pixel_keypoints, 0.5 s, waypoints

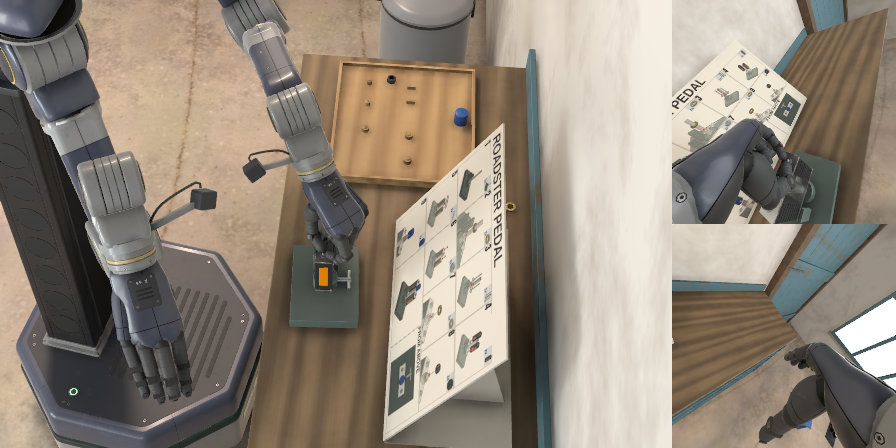R -210 160 1408, -1 61 79, 35 74 -57, 96, tips 15 -12 123, 21 106 124, 4 106 125, -13 107 122, -28 104 102. L -13 47 1722, -10 68 73, -70 -57 43, 0, tips 19 -36 107, 19 -55 109, 7 -45 63, -10 -43 56, -22 -42 51. Base. Camera 1524, 1 -61 -79

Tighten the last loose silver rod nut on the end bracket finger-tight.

R323608500 L497464500484538501495552500t500505500i499495500m500501500r500500500l501501501 B500500500
